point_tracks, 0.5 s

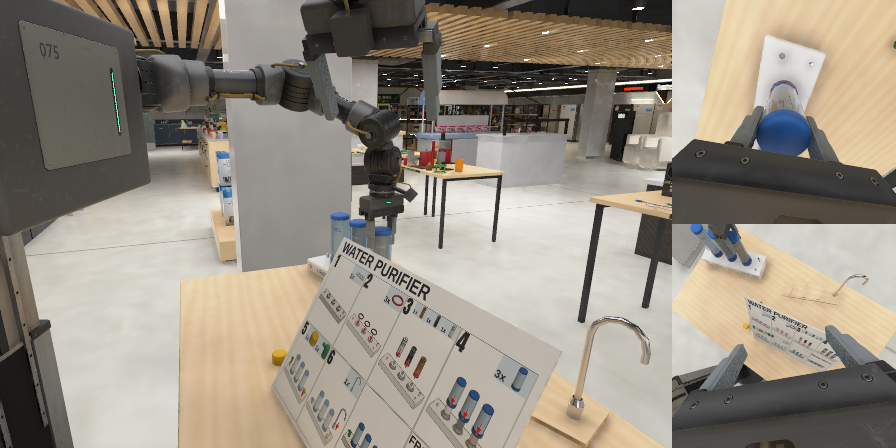R 48 -132 467, 22 71 67, 91 10 -41, 110. L 116 45 1068, 1 97 26, -83 15 -55, 56. Base. Camera 480, 0 -97 -26
0: (358.4, -9.8, 0.387)
1: (326.0, 106.7, 0.493)
2: (435.8, 105.4, 0.440)
10: (381.0, 194.7, 1.038)
11: (368.4, 243.1, 1.048)
12: (390.9, 238.0, 1.089)
base: (0.000, 0.000, 0.000)

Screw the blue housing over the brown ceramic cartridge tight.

0: (356.4, -10.5, 0.388)
1: (324.7, 106.1, 0.494)
2: (434.2, 104.4, 0.441)
10: (379.8, 194.9, 1.040)
11: (366.7, 242.4, 1.057)
12: (390.5, 238.9, 1.085)
